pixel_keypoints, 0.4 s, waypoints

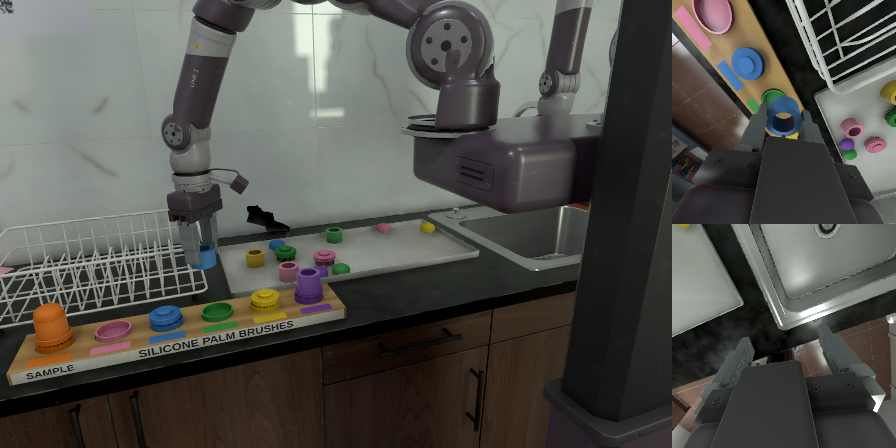R 475 -99 1065, 0 90 43, 99 -6 13, 94. L -251 52 852, 2 95 32, 34 -31 89, 45. Base. Camera 451, -2 -95 -31

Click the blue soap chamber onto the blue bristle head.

R711360500 L298483453317570450300588459 B500500500
